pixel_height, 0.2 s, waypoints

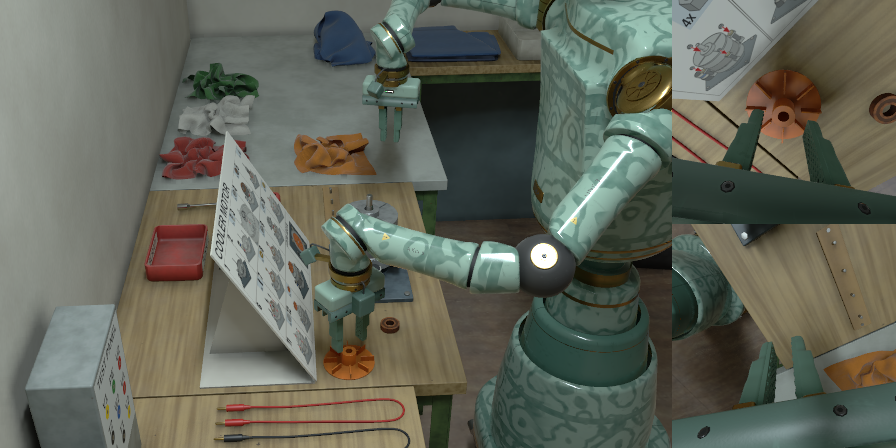R 107 750 1539, 0 100 0, -98 0 21, 16. L 16 892 1059, -1 100 0, 79 1 61, 40. Base. Camera 946, 0 53 85, 100 1 0

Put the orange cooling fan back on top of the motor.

L348345036500500500500 B500500500
